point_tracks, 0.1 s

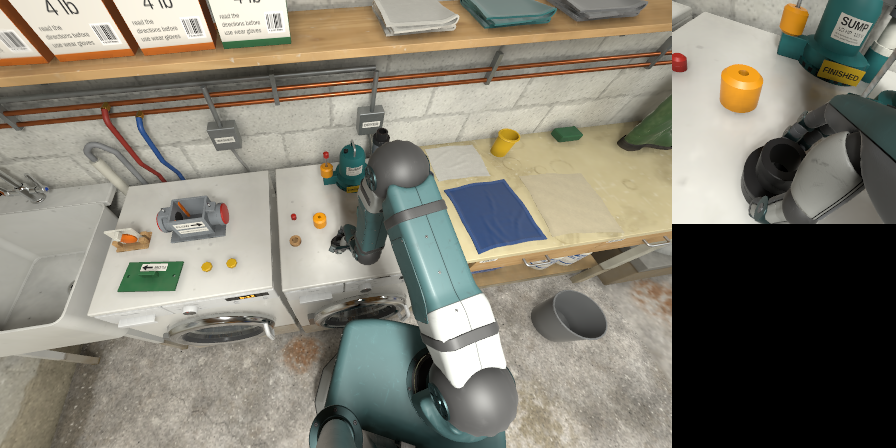R 13 70 966, -38 44 81, 15 -84 53, 54, tips 16 14 124, 21 82 125, 4 84 125. Base. Head 15 58. Camera 879, 0 -53 -85
0: (352.7, 228.1, 0.869)
1: (337.0, 251.1, 0.947)
2: (339.9, 233.4, 0.986)
3: (0.016, 0.014, 0.124)
4: (0.021, 0.082, 0.125)
5: (0.004, 0.084, 0.125)
base: (0.000, 0.000, 0.000)
head: (0.262, 1.012)

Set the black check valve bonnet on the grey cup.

0: (352.8, 228.1, 0.869)
1: (337.4, 249.2, 0.951)
2: (339.7, 235.0, 0.982)
3: (0.016, 0.033, 0.121)
4: (0.021, 0.070, 0.124)
5: (0.005, 0.072, 0.123)
head: (0.260, 1.010)
